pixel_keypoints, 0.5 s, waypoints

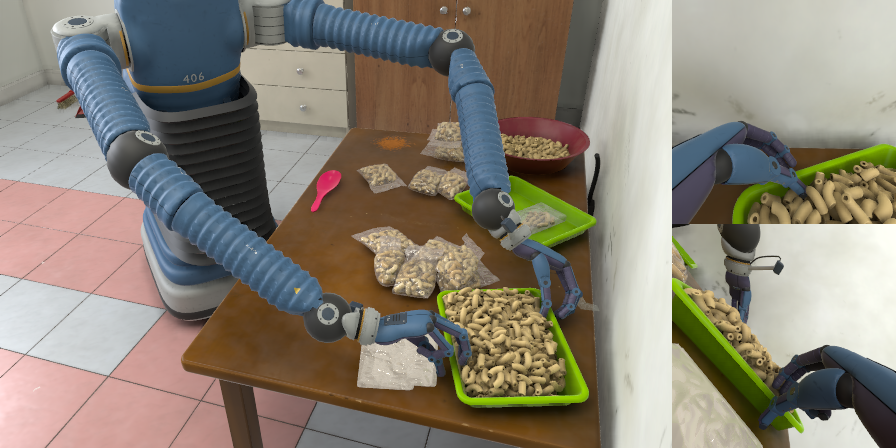R 203 249 1063, 68 70 23, 73 -58 -37, 33, tips 15 17 144, 23 66 142, 6 66 142, -9 31 71. L 423 174 1166, -1 98 -22, -100 -1 0, 23, tips 16 -25 145, 23 -62 141, 6 -64 142, -10 -63 137. Camera 1225, -5 -85 -53

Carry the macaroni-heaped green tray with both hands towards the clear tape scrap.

R569644503603717501621702506t500509500i500490500m500497500r500500500 L705545504700635504718634504t499503500i500506501m500509500r500509500
